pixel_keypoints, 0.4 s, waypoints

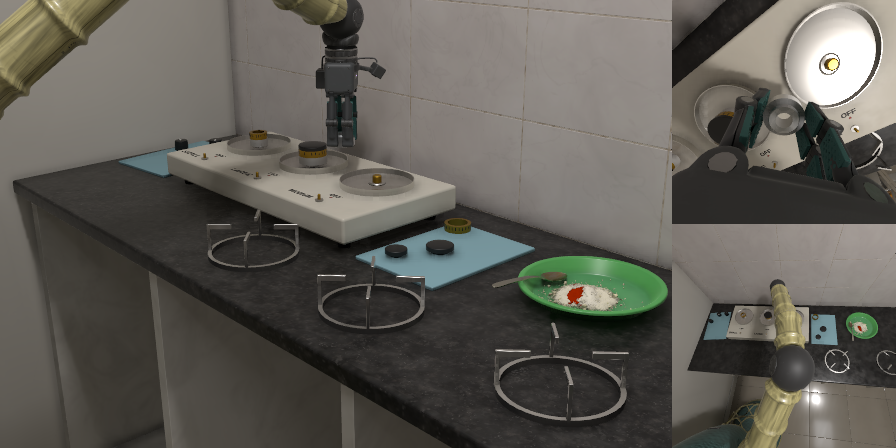R 13 -178 1804, 1 94 34, -15 34 -93, 47. Base. Camera 597, -2 -94 -34

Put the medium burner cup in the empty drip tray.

R542297474544382473541394475 B500500500
